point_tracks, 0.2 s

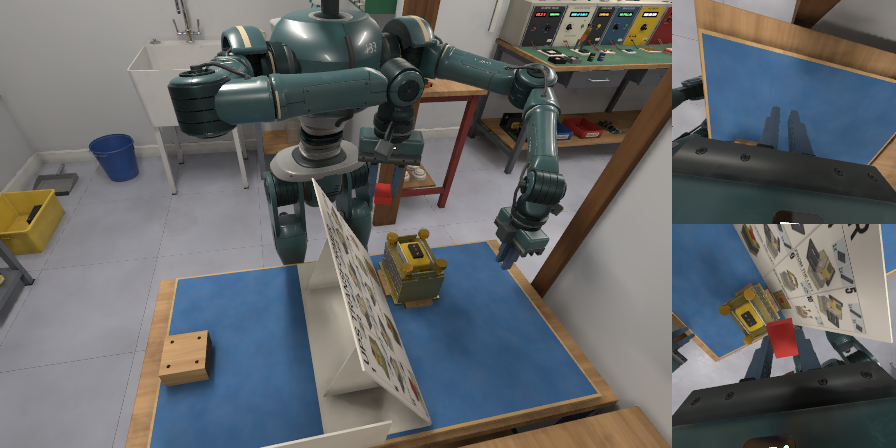R 93 -68 694, -4 75 66, -100 -8 2, 31. L 391 86 815, -4 75 66, 20 66 -73, 13. Base. Camera 693, 4 -75 -66
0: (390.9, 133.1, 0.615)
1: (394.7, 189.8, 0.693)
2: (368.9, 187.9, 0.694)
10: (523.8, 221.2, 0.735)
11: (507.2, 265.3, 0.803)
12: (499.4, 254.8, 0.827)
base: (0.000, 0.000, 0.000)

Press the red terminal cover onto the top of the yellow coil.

0: (407.3, 158.7, 0.653)
1: (405.6, 208.7, 0.733)
2: (389.3, 208.8, 0.731)
10: (523.8, 221.1, 0.735)
11: (507.3, 265.3, 0.803)
12: (499.4, 254.8, 0.827)
